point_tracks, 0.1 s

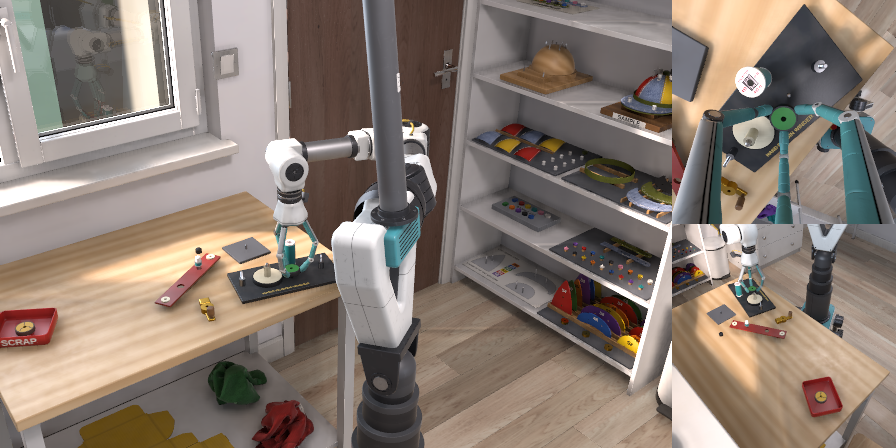R -114 114 1919, -1 87 49, 60 40 -69, 39, tips 0 -26 199, 22 12 200, -23 13 199. Base. Camera 1854, 1 -87 -49
0: (289.8, 227.0, 1.859)
1: (284.6, 262.2, 1.939)
2: (297.3, 272.1, 1.898)
3: (0.000, -0.026, 0.199)
4: (0.022, 0.012, 0.200)
5: (-0.023, 0.013, 0.199)
base: (0.000, 0.000, 0.000)

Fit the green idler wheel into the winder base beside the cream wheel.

0: (289.8, 230.3, 1.863)
1: (286.1, 266.5, 1.938)
2: (295.6, 274.0, 1.907)
3: (0.000, -0.020, 0.198)
4: (0.014, 0.007, 0.198)
5: (-0.016, 0.009, 0.198)
